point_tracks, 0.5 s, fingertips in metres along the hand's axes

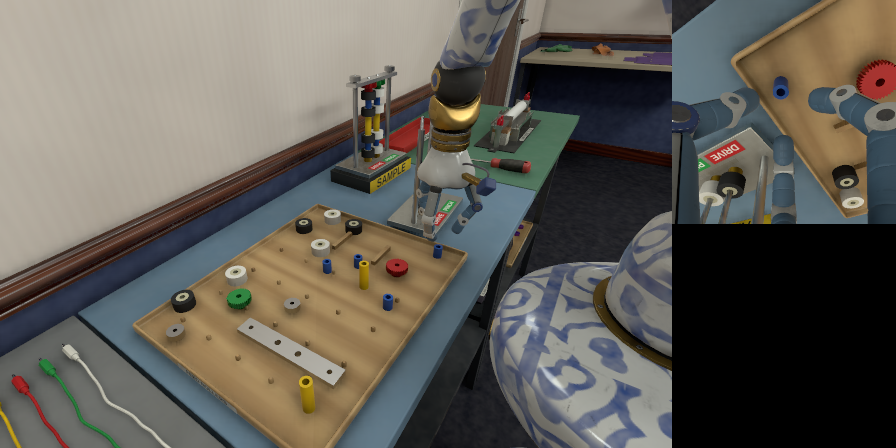R 185 4 683, 3 86 52, -100 -2 9, 43, tips 0 -30 146, 26 15 146, -25 14 146. Base. Camera 1220, -4 -85 -52
0: (446.2, 162.1, 0.621)
1: (456.3, 225.3, 0.680)
2: (420.5, 224.6, 0.686)
3 thumb: (0.000, -0.030, 0.146)
4 index: (0.026, 0.015, 0.146)
5 middle: (-0.025, 0.014, 0.146)
base: (0.000, 0.000, 0.000)

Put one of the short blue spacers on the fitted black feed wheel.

0: (444.3, 188.7, 0.647)
1: (451.5, 247.4, 0.706)
2: (422.4, 246.7, 0.711)
3 thumb: (0.000, -0.025, 0.146)
4 index: (0.022, 0.012, 0.146)
5 middle: (-0.021, 0.013, 0.146)
